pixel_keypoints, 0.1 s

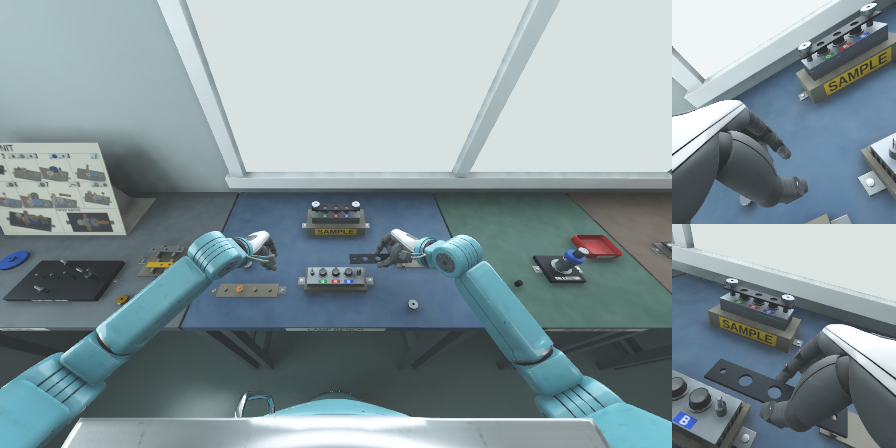R 122 92 625, -51 58 64, 0 -74 67, 15, tips 15 25 125, 16 65 125, 7 44 63. L -174 100 623, 22 63 74, 11 74 -66, 15, tips 15 -26 124, 15 -68 125, 6 -43 74. Base. Head 0 48. Camera 606, 0 -67 -74

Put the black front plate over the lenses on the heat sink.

R555514474526554485526546469t501510498i501491498m500500500 L402511516421556519422544510t500500500i500500500m500500500
